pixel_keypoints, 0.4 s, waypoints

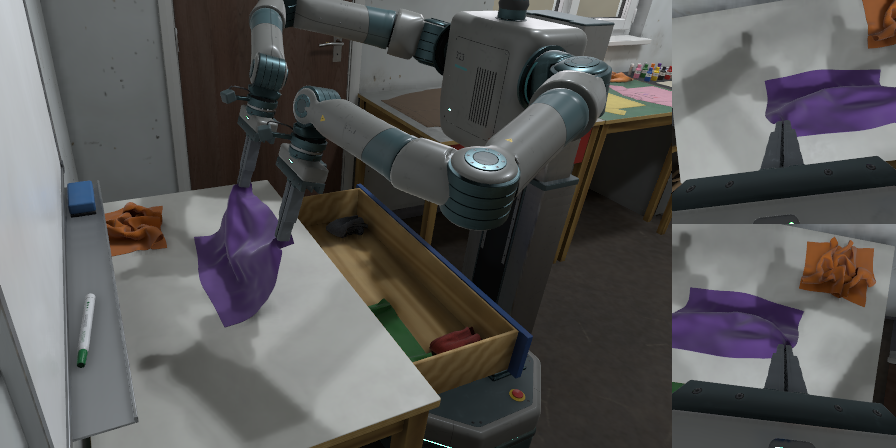R -218 -102 1231, -28 89 37, -44 -46 77, 2. L -105 19 1032, -28 88 37, -43 -46 77, 2. Base. Camera 1469, 5 -87 -49

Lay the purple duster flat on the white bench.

R460413573443479565440475560 L507484586481553572484559577 B500500500
